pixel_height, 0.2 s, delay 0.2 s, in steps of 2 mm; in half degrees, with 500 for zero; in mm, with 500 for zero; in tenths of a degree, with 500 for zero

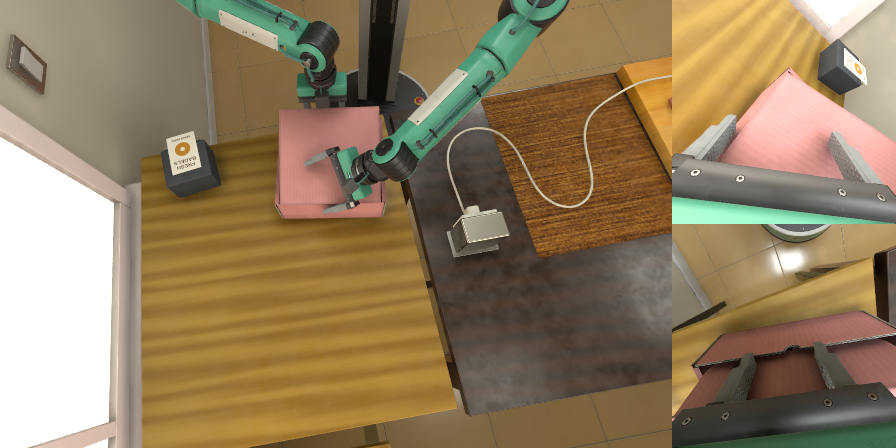R -65 783 550, 0 100 -7, 100 0 0, 70. L -78 786 355, -79 61 0, -34 -44 83, 110. Base. Camera 1782, -5 95 31, 100 5 0

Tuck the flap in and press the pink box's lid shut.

R325111500500500500500 L319185496496503500500 B500500500
